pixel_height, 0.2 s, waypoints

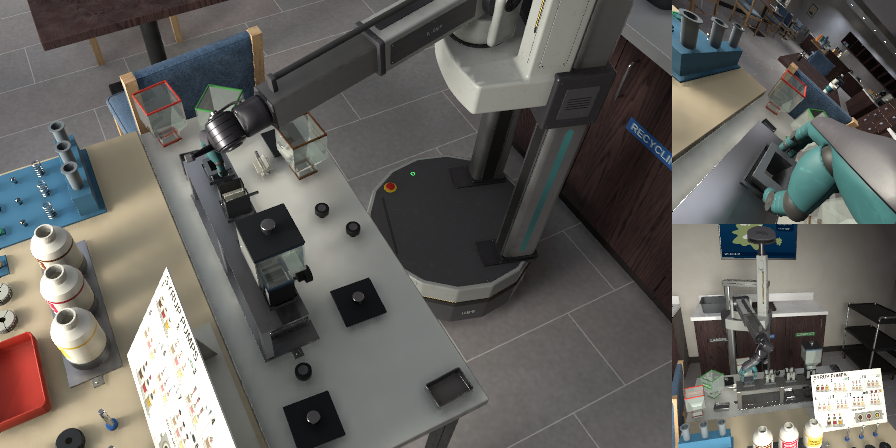R -302 1150 1051, 1 100 1, -46 -1 89, 52, tips 15 15 122, 23 83 123, 6 82 123, -8 29 64, -17 31 56. Base. Camera 1322, -1 80 60, 100 1 0

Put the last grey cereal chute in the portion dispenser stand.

R216164164500500500504t500499500i500502500m500502500r500499500l501500501 B500500500
